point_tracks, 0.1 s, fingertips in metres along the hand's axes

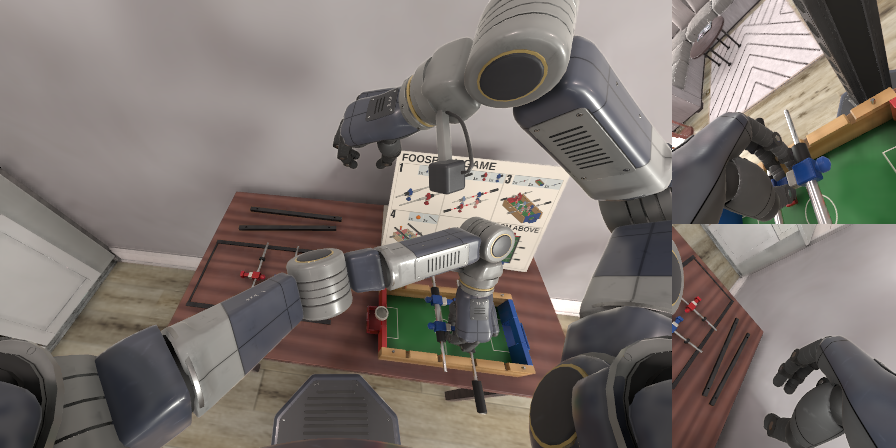R 51 -104 413, 11 21 97, -97 -20 15, 29, tips 15 25 125, 23 68 125, 6 68 125, -10 40 66, -21 39 59. L 256 235 557, 4 55 83, 1 -84 55, 6, tips 9 -33 124, 25 -54 125, 5 -54 123, -10 -42 57, -21 -38 54. Base. Head 0 53. Camera 703, 0 -60 -80
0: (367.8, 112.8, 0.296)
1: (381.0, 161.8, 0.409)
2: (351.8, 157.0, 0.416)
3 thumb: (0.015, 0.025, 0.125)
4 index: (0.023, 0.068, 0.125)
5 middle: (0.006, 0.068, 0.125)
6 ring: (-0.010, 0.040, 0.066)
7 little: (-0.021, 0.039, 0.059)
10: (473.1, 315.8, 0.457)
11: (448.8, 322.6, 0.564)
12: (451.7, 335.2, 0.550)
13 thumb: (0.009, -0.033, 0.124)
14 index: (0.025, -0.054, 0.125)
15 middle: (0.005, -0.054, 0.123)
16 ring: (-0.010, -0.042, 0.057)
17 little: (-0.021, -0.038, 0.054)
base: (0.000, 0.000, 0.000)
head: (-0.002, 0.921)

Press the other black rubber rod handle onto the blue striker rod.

0: (367.5, 112.8, 0.296)
1: (381.0, 161.8, 0.409)
2: (351.6, 157.0, 0.416)
4 index: (0.024, 0.069, 0.126)
5 middle: (0.006, 0.069, 0.125)
7 little: (-0.021, 0.039, 0.060)
10: (472.1, 318.3, 0.469)
11: (449.6, 327.3, 0.573)
12: (451.8, 336.8, 0.562)
13 thumb: (0.022, -0.072, 0.106)
14 index: (0.020, -0.039, 0.118)
15 middle: (0.005, -0.042, 0.117)
16 ring: (-0.010, -0.041, 0.056)
17 little: (-0.020, -0.038, 0.054)
